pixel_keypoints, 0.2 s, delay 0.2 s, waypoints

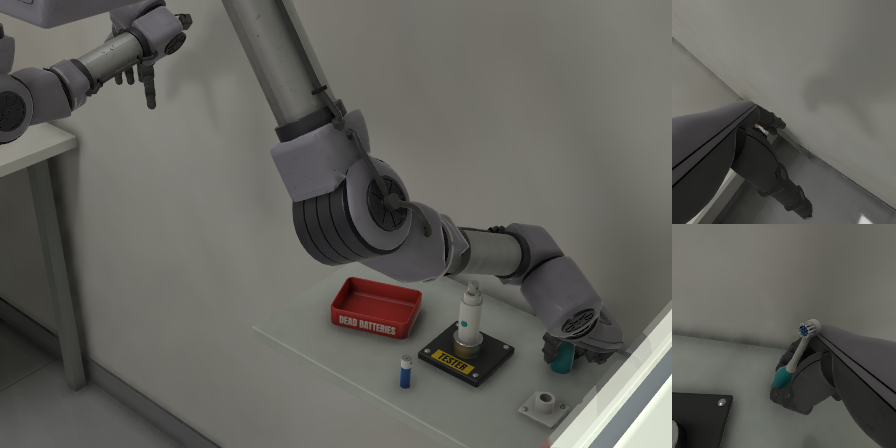R 314 176 1249, -18 65 74, 86 -26 43, 21, tips 15 28 124, 22 63 125, 5 66 125, -12 43 56, -28 40 51. L -343 -240 1600, 1 83 55, 40 50 -77, 96, tips 15 12 123, 26 -105 124, 5 -106 125, -16 -106 122, -40 -102 103. Base. Camera 818, 1 -86 -52

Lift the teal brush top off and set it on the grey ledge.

R756612500710696499734680501t500498500i500502500m500503500r500500500l500500500 L299202500 B500500500
